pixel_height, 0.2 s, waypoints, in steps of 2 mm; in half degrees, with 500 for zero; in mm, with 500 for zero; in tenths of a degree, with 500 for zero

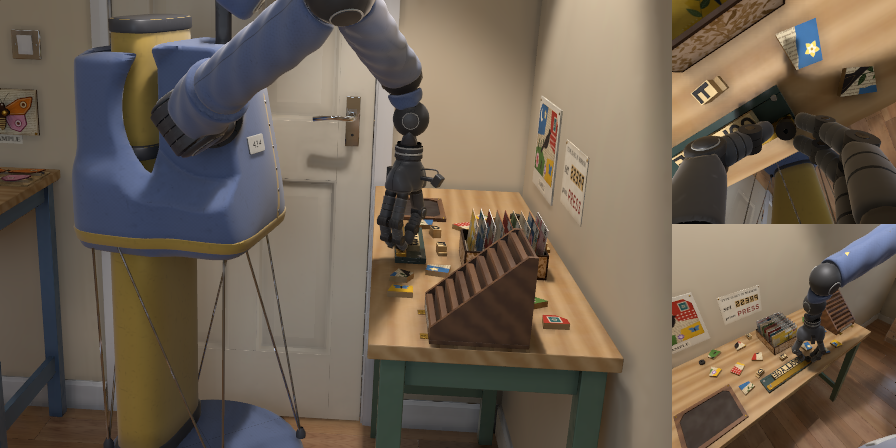R 166 542 1761, -1 100 0, -61 -1 -79, 25, tips 0 -24 176, 15 22 178, -15 23 178. Base. Camera 1414, 1 28 96, 100 -3 0

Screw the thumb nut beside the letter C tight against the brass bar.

R402237437500452500501t500500500i500500500m500499500 B500500500
